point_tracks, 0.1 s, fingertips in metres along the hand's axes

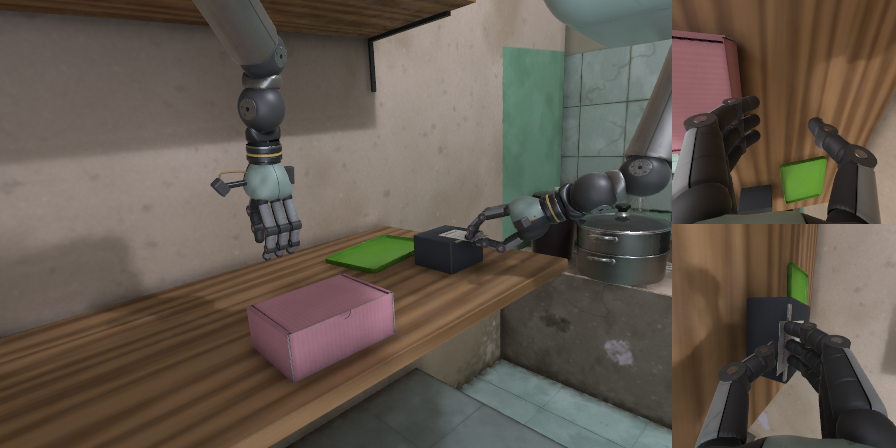R 312 27 889, -73 36 59, -43 -90 3, 1, tips 0 -9 146, 23 9 147, 0 9 147, -23 10 147. L -121 31 731, -1 94 35, -59 -29 75, 56, tips 0 38 145, 23 -36 146, 0 -36 147, -23 -36 146. Base. Camera 332, -9 -97 -22
0: (531.5, 215.0, 0.818)
1: (478.5, 239.6, 0.888)
2: (474.4, 231.1, 0.889)
3 thumb: (0.000, -0.009, 0.146)
4 index: (0.023, 0.009, 0.147)
5 middle: (0.000, 0.009, 0.147)
6 ring: (-0.023, 0.010, 0.147)
10: (264.6, 175.4, 0.689)
11: (258.5, 233.7, 0.759)
12: (278.2, 247.2, 0.702)
13 thumb: (0.000, 0.038, 0.145)
14 index: (0.023, -0.036, 0.146)
15 middle: (0.000, -0.036, 0.147)
16 ring: (-0.023, -0.036, 0.146)
base: (0.000, 0.000, 0.000)

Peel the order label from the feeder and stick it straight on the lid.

0: (531.1, 215.0, 0.819)
1: (478.1, 239.4, 0.889)
2: (474.1, 231.2, 0.889)
3 thumb: (0.000, -0.005, 0.143)
4 index: (0.023, 0.004, 0.145)
5 middle: (0.000, 0.006, 0.146)
6 ring: (-0.023, 0.005, 0.145)
10: (264.6, 175.6, 0.689)
11: (258.4, 233.8, 0.760)
12: (278.3, 247.3, 0.702)
